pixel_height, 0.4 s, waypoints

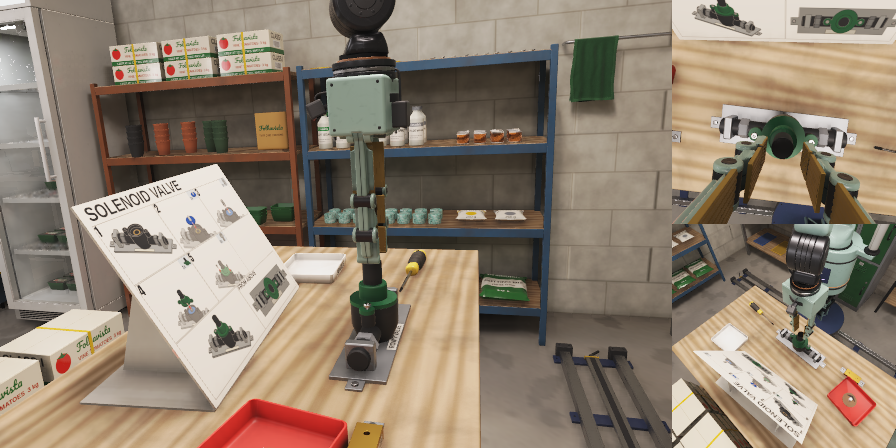R 43 203 720, 0 100 -1, 29 1 96, 46. Camera 362, -1 23 97, 100 6 0

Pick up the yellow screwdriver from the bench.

R382226167473529486500
